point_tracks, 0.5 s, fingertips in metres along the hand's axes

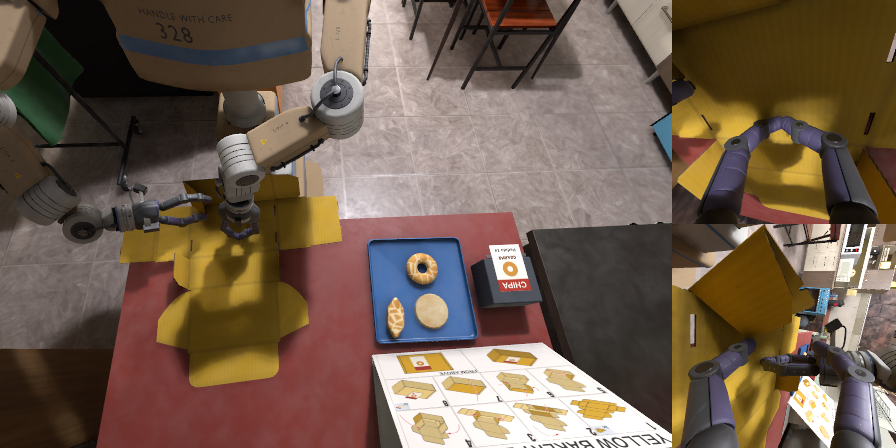R -330 -38 781, 83 -16 54, 41 -47 -78, 66, tips 0 -41 147, 0 41 147. L -250 30 820, -24 51 82, 97 8 23, 0, tips 0 3 143, 0 -6 146. Base. Camera 800, 5 -37 -93
0: (146.5, 214.5, 0.716)
1: (200.7, 216.1, 0.814)
2: (203.7, 198.4, 0.747)
3 thumb: (0.000, -0.041, 0.147)
4 index: (0.000, 0.041, 0.147)
10: (238.5, 209.4, 0.721)
11: (243.1, 234.9, 0.822)
12: (235.1, 234.4, 0.817)
13 thumb: (0.000, 0.003, 0.143)
14 index: (0.000, -0.006, 0.146)
base: (0.000, 0.000, 0.000)

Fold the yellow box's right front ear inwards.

0: (145.2, 222.3, 0.705)
1: (200.1, 223.2, 0.804)
2: (203.4, 205.8, 0.737)
3 thumb: (0.000, -0.042, 0.147)
10: (239.6, 209.6, 0.731)
11: (244.4, 234.3, 0.833)
12: (236.5, 233.8, 0.828)
13 thumb: (0.000, -0.015, 0.132)
14 index: (0.000, 0.029, 0.122)
